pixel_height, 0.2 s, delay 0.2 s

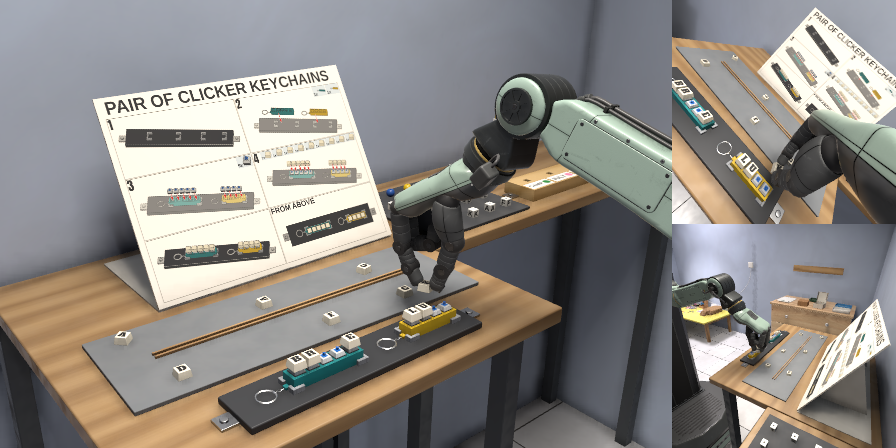R 116 421 859, 2 100 -2, -80 3 60, 1, tips 20 41 149, 21 70 150, 8 53 81, -14 50 71. Base. Camera 486, 0 38 93, 100 0 0

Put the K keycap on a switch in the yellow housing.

R444280065501538500499t501508498i501493498m500500500r500500501 B500500500
